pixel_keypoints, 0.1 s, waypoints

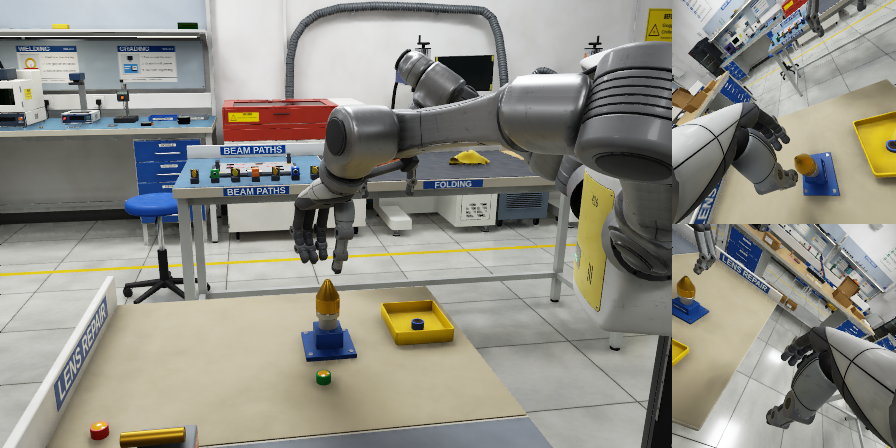R 106 -70 1210, 0 96 28, -100 2 -6, 78, tips 11 4 134, 25 98 135, 7 98 135, -11 99 132. L -11 53 912, 0 96 28, 52 24 -82, 41, tips 14 -23 134, 25 -82 135, 6 -79 135, -11 -77 131. Camera 1282, 0 -96 -28

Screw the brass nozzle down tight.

R551361500577448500522449499t498490499i500509500m500511500r500510500 L496415456518541457476525457t498511500i500489500m500489500r500487500
